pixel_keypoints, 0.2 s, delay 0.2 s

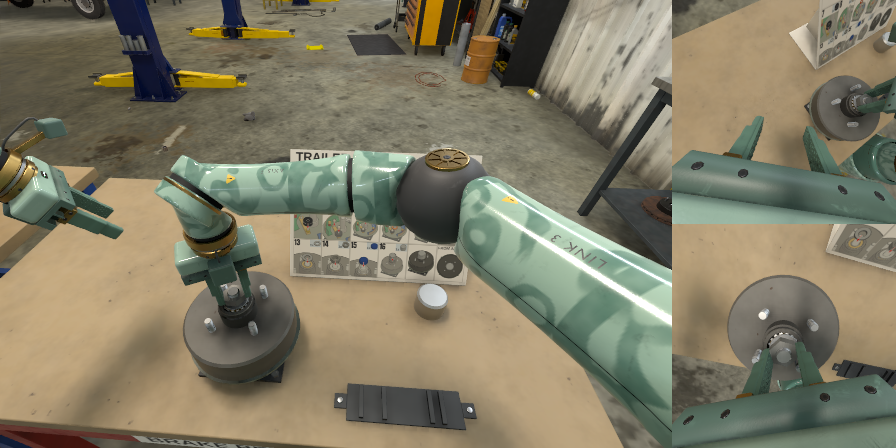R -173 116 528, 0 75 67, 93 -25 28, 32. L -380 -6 521, 38 41 83, 64 52 -56, 56. Base. Head -12 42. Camera 1426, 0 -74 -67

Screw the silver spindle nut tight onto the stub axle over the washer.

R378525503388594530407607476 L185437501 B500500500 E500500
